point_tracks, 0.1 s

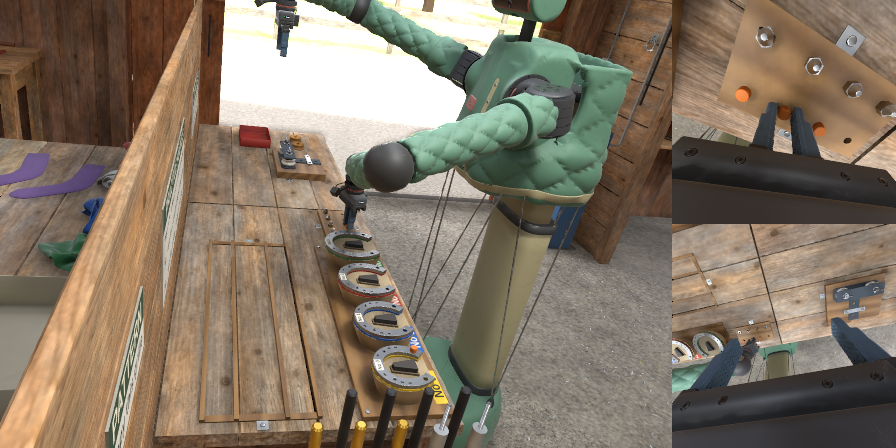R -177 -569 1740, -15 88 44, -19 -47 86, 110. L 42 0 1808, -15 89 44, -43 -46 78, 19. Base. Camera 1664, 15 -88 -44
0: (284.4, 9.3, 1.686)
1: (282.7, 52.2, 1.683)
2: (278.5, 44.8, 1.796)
10: (353.2, 190.5, 1.755)
11: (344.9, 220.3, 1.823)
12: (350.0, 225.5, 1.792)
base: (0.000, 0.000, 0.000)

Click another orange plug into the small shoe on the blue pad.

0: (284.5, 9.2, 1.686)
1: (282.8, 52.1, 1.684)
2: (278.6, 44.8, 1.796)
10: (353.2, 190.5, 1.755)
11: (346.1, 221.5, 1.816)
12: (348.8, 224.2, 1.800)
